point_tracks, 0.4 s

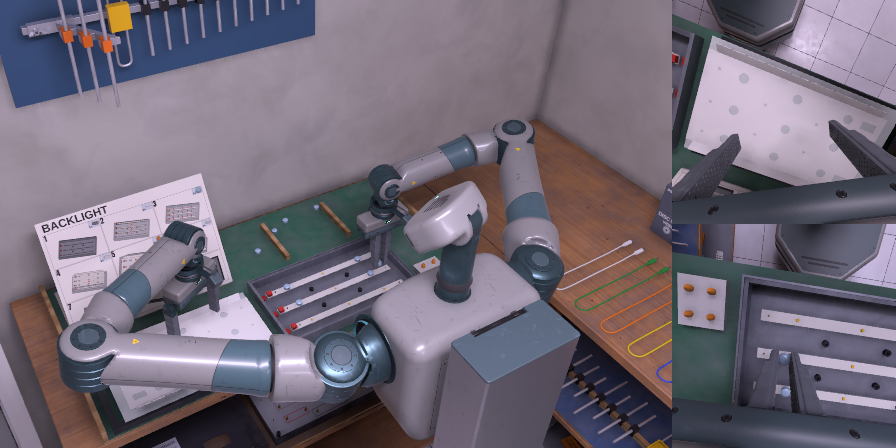R 114 96 1947, -3 76 65, -85 32 -41, 16. L -321 233 1686, -2 77 64, -48 55 -68, 128. Base. Camera 1393, 2 -77 -64
0: (380.8, 224.9, 1.869)
1: (383.3, 256.9, 1.954)
2: (372.2, 261.5, 1.940)
10: (189.9, 287.0, 1.609)
11: (174.9, 345.6, 1.636)
12: (214.5, 304.0, 1.736)
base: (0.000, 0.000, 0.000)

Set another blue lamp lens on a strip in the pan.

0: (386.9, 246.7, 1.848)
1: (387.0, 279.6, 1.928)
2: (380.8, 282.3, 1.920)
10: (189.8, 287.1, 1.609)
11: (174.8, 345.7, 1.636)
12: (214.4, 304.1, 1.736)
